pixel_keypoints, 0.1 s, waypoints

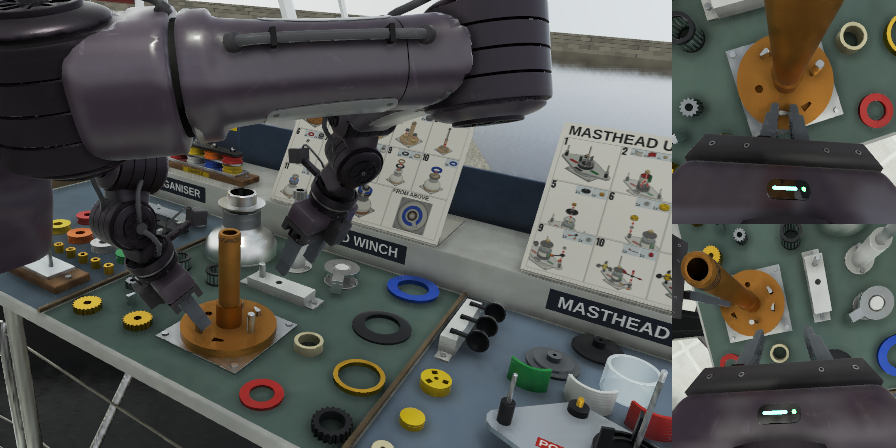R -61 57 843, -41 72 56, 60 -25 76, 57. L -215 147 829, 32 72 62, 61 34 -71, 15. Base. Camera 501, 8 -93 -37

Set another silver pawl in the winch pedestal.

R491469500445563500476542500 L323568503367649506359636499 B500500500
